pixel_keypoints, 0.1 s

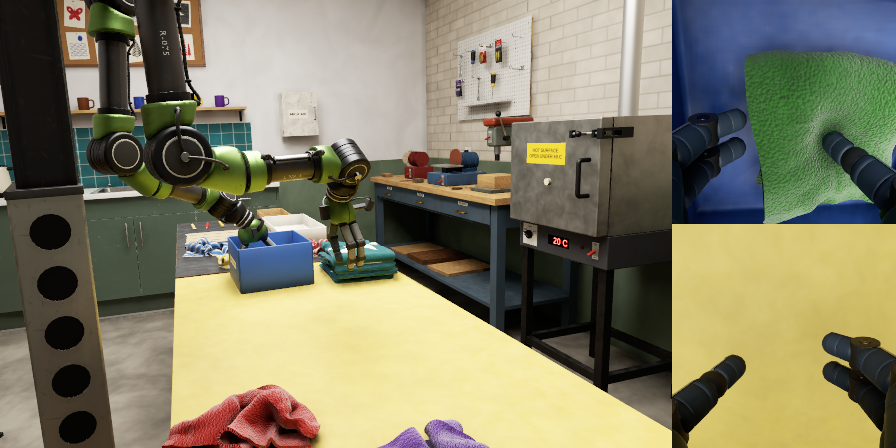R 24 81 1144, 14 97 20, 46 11 -88, 56, tips 0 -37 145, 12 36 147, -12 36 146. L -231 135 1537, 17 96 21, 92 -23 30, 55, tips 0 37 145, 12 -35 146, -12 -35 146. Base. Camera 1227, -4 -98 -17

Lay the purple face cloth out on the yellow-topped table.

R502475500501547503518556497t500500500i500500500m500500500 L416502499432556497410563498t500500500i500499500m500500500 B500500500
